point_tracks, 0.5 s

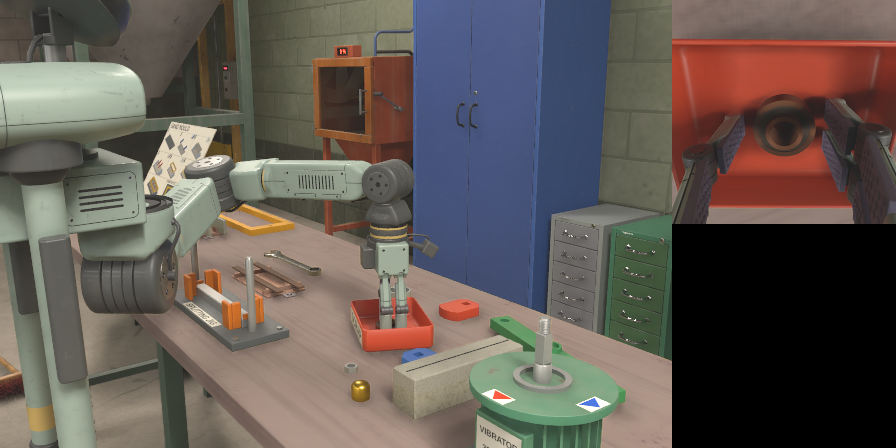R 93 168 1203, 2 97 23, 13 22 -97, 62. Base. Camera 469, -2 -97 -23
0: (387.7, 253.0, 1.176)
1: (383.5, 311.1, 1.243)
2: (393.0, 327.9, 1.163)
base: (0.000, 0.000, 0.000)

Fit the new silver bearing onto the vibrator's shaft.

0: (387.8, 236.0, 1.170)
1: (383.6, 295.3, 1.237)
2: (393.2, 311.1, 1.157)
